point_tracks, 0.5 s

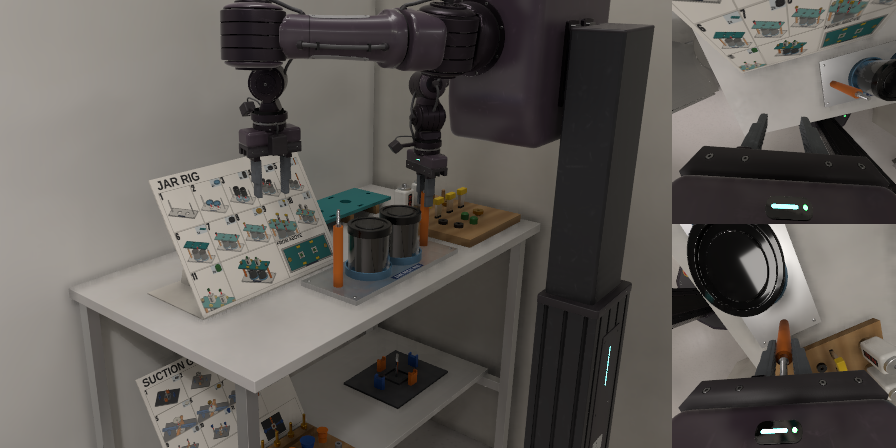R 219 -58 1815, 0 94 33, -47 -29 83, 20. L -125 -68 1434, 0 94 33, 87 -17 46, 46. Base. Camera 653, 0 -94 -33
0: (425.9, 151.9, 1.776)
1: (428.6, 201.5, 1.799)
2: (419.5, 197.2, 1.832)
10: (268.7, 127.3, 1.394)
11: (286.0, 185.6, 1.449)
12: (255.1, 190.5, 1.419)
base: (0.000, 0.000, 0.000)

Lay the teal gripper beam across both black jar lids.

0: (426.0, 150.4, 1.774)
1: (430.4, 200.8, 1.792)
2: (418.0, 195.1, 1.837)
10: (268.8, 127.3, 1.394)
11: (286.1, 185.6, 1.449)
12: (255.2, 190.5, 1.418)
